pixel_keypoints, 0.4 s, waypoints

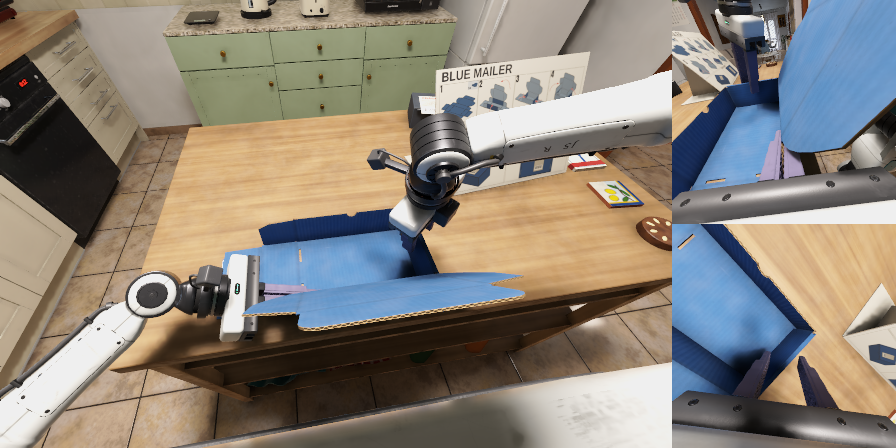R 166 22 535, 18 42 89, 67 -71 20, 50. L -27 138 487, 90 15 42, 15 78 -61, 2. Base. Head -9 52. Camera 1360, 0 -62 -78

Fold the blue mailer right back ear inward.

R596471523566533509596515503 L419606503485617507484604500 B500500500 E500500
